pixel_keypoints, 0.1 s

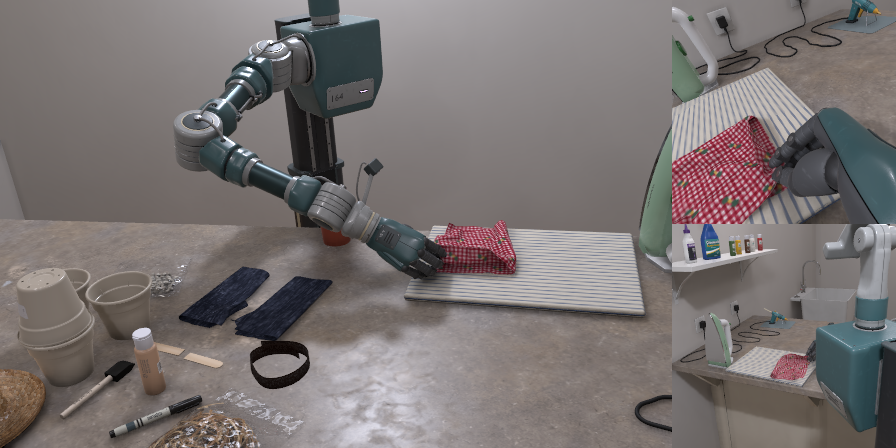R 192 60 1294, 71 36 60, 51 31 -80, 0, tips 13 41 125, 22 49 125, 4 47 125, -13 47 122, -25 49 109. Camera 1558, -10 -91 -41

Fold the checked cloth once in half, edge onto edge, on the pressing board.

R559512500595541504606551497t502490500i499514501m500512501r500513500l498516500
